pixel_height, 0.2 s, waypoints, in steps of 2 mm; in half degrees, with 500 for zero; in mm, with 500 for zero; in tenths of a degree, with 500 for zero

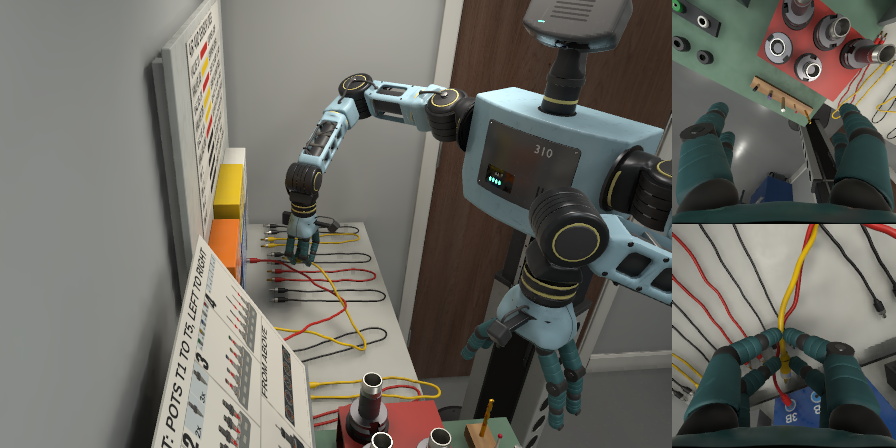R -47 703 1049, 0 100 -1, -35 -1 -94, 0, tips 19 -9 129, 19 6 128, -19 13 129, -19 -10 129. L 257 471 459, 0 100 0, -60 0 80, 112, tips 19 66 131, 19 -66 131, -19 -66 131, -19 66 131. Base. Camera 1646, 3 49 87, 100 -5 0

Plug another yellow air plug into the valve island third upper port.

R283234490502463502500t500515492i500477486m500473485r500526485 L518375587500500500500 B500500500
